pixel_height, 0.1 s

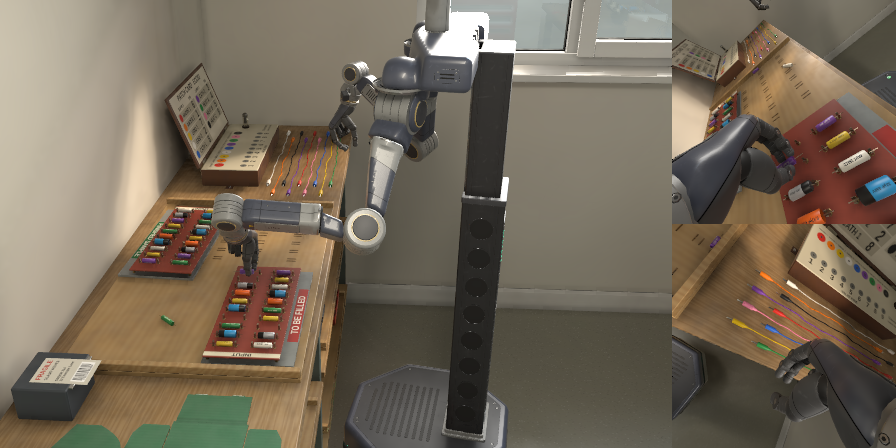R 37 830 2252, 41 90 -11, -88 43 22, 20, tips 15 30 124, 24 64 125, 6 64 125, -10 40 66, -21 39 59. L -220 894 1559, 0 100 1, -7 1 -100, 8, tips 14 -35 124, 23 -59 126, 6 -58 125, -10 -41 59, -21 -40 53. Base. Camera 965, 0 44 90, 100 1 0

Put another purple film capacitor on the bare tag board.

R349144135500500500499t500499500i500500500m500501500r500500500l500500500 L249268070500501500492t500495499i500502499m501502499r500500500l500501501 B500500500
